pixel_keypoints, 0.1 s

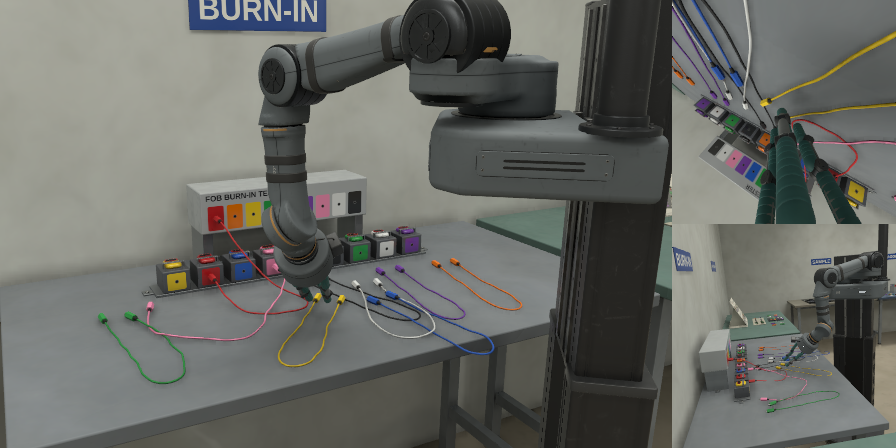R -36 137 1324, 14 47 87, -13 88 -46, 28. Base. Camera 526, 0 -96 -26

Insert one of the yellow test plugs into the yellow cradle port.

R471562504483582503480615503
